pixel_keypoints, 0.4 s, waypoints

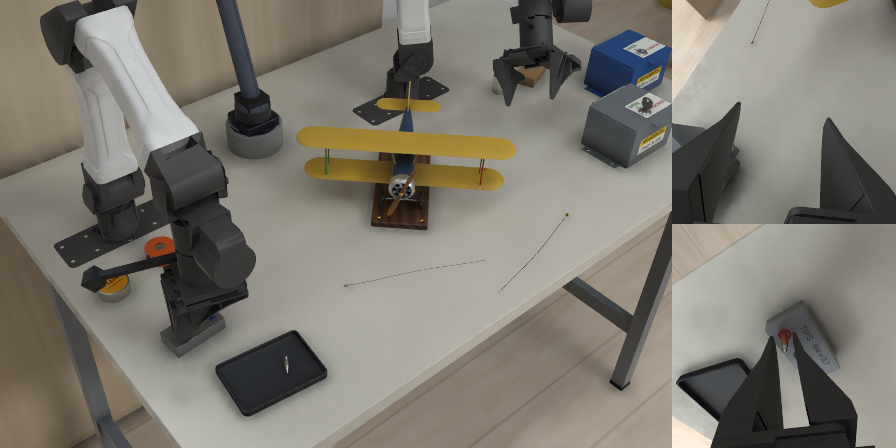R -210 141 1091, 1 75 66, -39 -61 69, 17. L 328 -217 1390, 1 99 -10, -83 7 56, 75. Camera 1665, 0 -75 -66

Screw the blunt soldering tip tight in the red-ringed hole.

R331557502354662506333645497 L688206500
